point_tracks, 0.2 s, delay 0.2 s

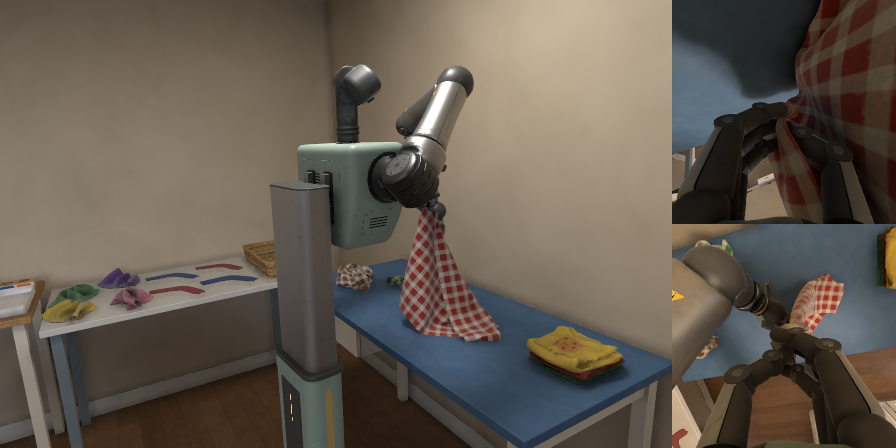R 332 -70 1595, 23 92 31, 35 22 -91, 0, tips 0 2 140, 23 -6 141, 0 16 150, -23 -5 141. L 334 230 1663, -26 90 -36, 38 -24 -89, 0, tips 0 3 139, 23 -5 143, 0 -13 145, -23 -6 143. Base. Camera 1559, -5 -98 -21
0: (421.0, 171.9, 1.558)
1: (425.2, 203.2, 1.604)
2: (428.2, 204.2, 1.586)
3: (0.000, 0.002, 0.140)
4: (0.023, -0.006, 0.141)
5: (0.000, 0.016, 0.150)
6: (-0.023, -0.005, 0.141)
10: (429.4, 254.7, 1.706)
11: (425.0, 283.7, 1.654)
12: (422.0, 284.3, 1.671)
13: (0.000, 0.003, 0.139)
14: (0.023, -0.005, 0.143)
15: (0.000, -0.013, 0.145)
16: (-0.023, -0.006, 0.143)
base: (0.000, 0.000, 0.000)

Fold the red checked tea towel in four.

3: (0.000, 0.014, 0.133)
5: (0.000, -0.007, 0.140)
13: (0.000, -0.007, 0.134)
14: (0.023, 0.000, 0.142)
15: (0.000, -0.001, 0.141)
16: (-0.023, 0.000, 0.142)
